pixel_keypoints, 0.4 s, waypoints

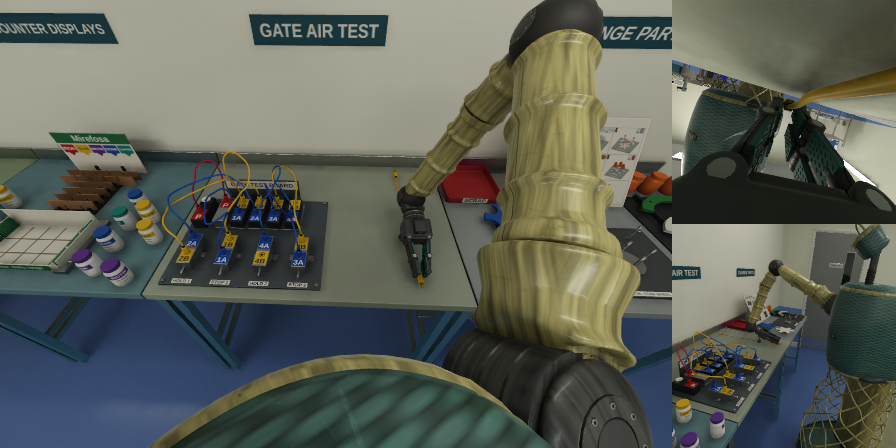R 237 126 748, 0 90 -43, 100 0 0, 15. Base. Head -30 46. Camera 671, 0 -69 -72

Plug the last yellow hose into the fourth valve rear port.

R553444341557513384565512387 B500500500 E501500
